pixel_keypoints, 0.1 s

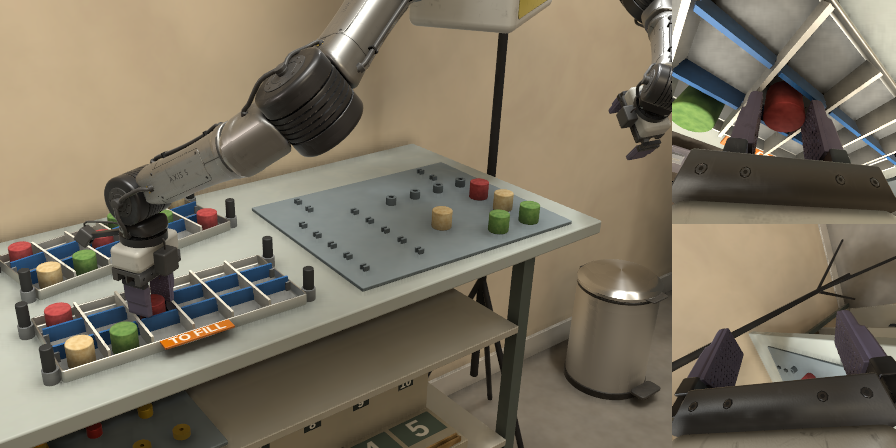R 585 -186 1573, -6 33 94, 23 92 -31, 94. L -282 115 1199, 0 91 42, 45 -37 81, 41. Base. Camera 644, 0 -91 -42

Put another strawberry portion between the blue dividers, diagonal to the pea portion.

R816317500 L308505500330595504301627497
